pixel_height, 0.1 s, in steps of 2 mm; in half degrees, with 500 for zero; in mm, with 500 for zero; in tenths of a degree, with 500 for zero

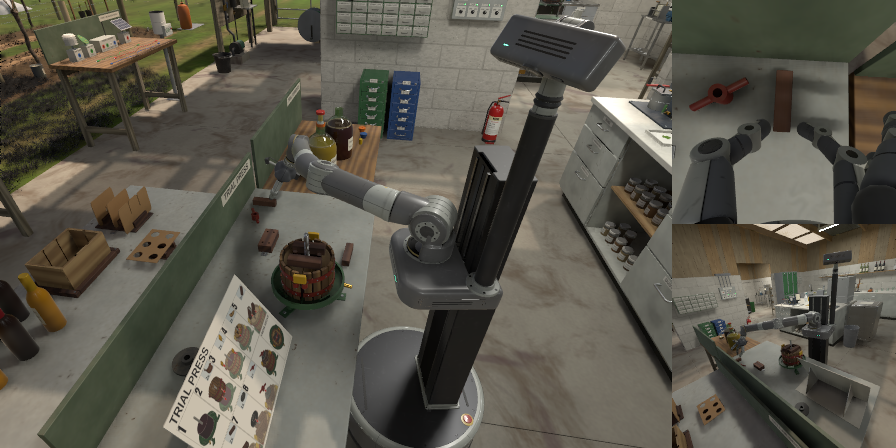R -273 955 1487, -46 89 7, 15 0 99, 35, tips 0 -30 176, 30 124 157, 0 28 178, -30 124 157. Base. Camera 1790, 1 61 79, 100 -1 0

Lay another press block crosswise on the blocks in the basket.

R273191417501500501499t500500500i500499501m500500500r500499501
